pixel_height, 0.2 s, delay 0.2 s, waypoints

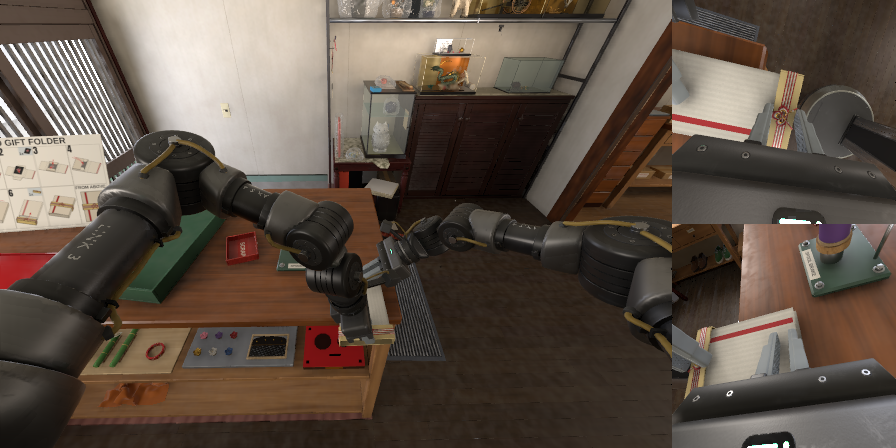R 65 517 436, -79 61 -8, -5 7 100, 13. L 68 516 292, 34 94 6, 5 5 -100, 31. Base. Camera 554, 0 62 79, 100 0 0

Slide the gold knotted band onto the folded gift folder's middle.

R360276036500500500500 L365317043498500500497 B500500500
